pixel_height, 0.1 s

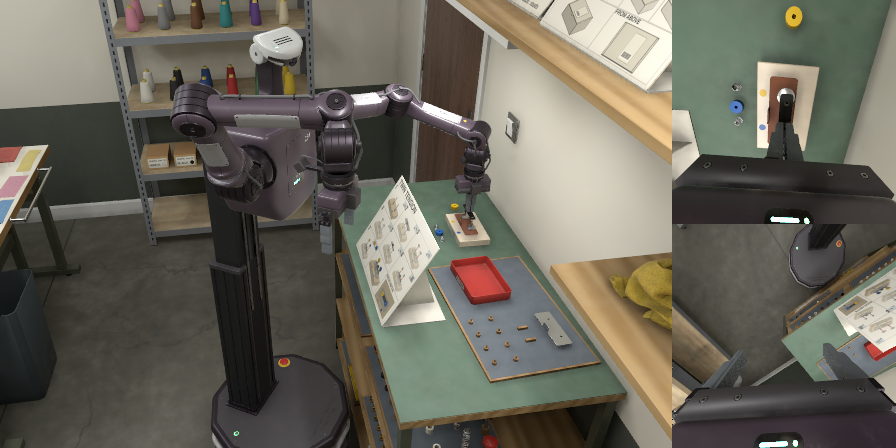R -2 741 1097, 0 100 0, 39 0 92, 110. L 455 1132 1829, 0 100 0, 99 0 12, 2. Base. Camera 1238, -1 55 84, 100 1 0

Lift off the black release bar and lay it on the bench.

R337232497500500500500 L467204125500500500498 B500500500
